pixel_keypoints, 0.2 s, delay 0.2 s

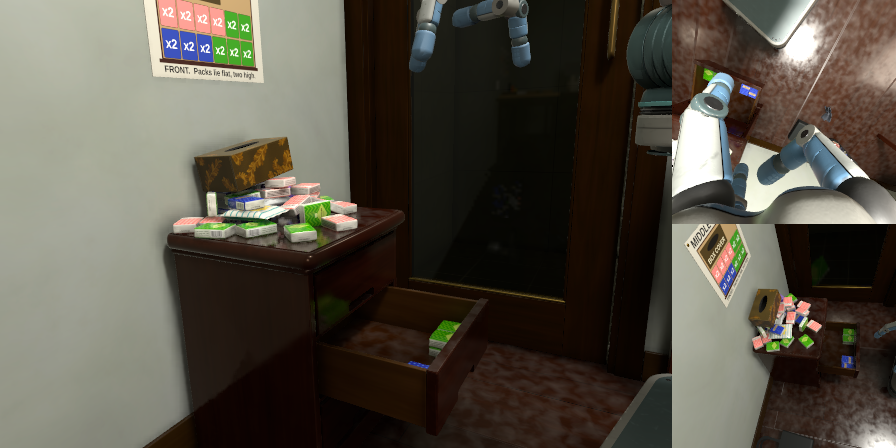R 166 -204 545, 4 97 22, -79 16 -59, 160, tips 0 -93 158, -25 0 111, 0 93 158, -93 0 158. Base. Camera 793, -4 -97 -23

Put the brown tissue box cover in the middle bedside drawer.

R633130671678262632579259700i501500490m500500500
